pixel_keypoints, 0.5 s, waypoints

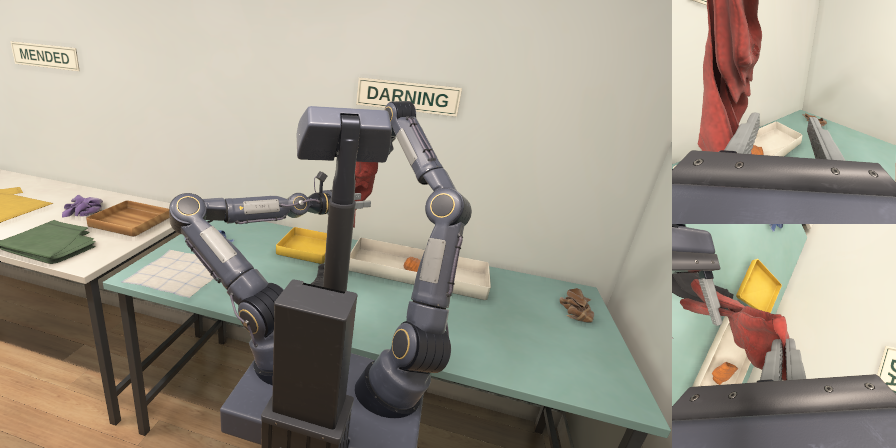R 98 -232 1362, -35 32 88, -21 -94 25, 5. L 84 -77 1370, 91 -10 39, 40 39 -83, 60. Base. Camera 861, 8 -92 -40

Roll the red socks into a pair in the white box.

R542366475526402476523387478 L491467500530469500519457500 B500500500
